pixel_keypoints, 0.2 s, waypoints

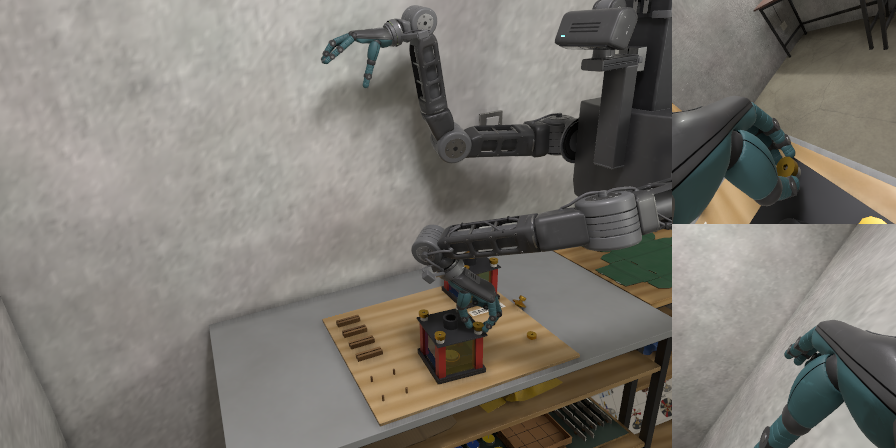R 28 -379 1179, -49 84 22, -84 -39 -38, 96, tips 15 -12 123, 21 106 124, 4 106 125, -13 107 122. L 331 233 1110, 10 91 40, -95 -2 30, 21, tips 15 -29 124, 24 -65 125, 6 -66 125, -10 -43 56. Base. Camera 830, -10 -91 -39

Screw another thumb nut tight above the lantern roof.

R534204500 L640581500628648496650646503t500506500i500493500m500496500r500501504 B500500500
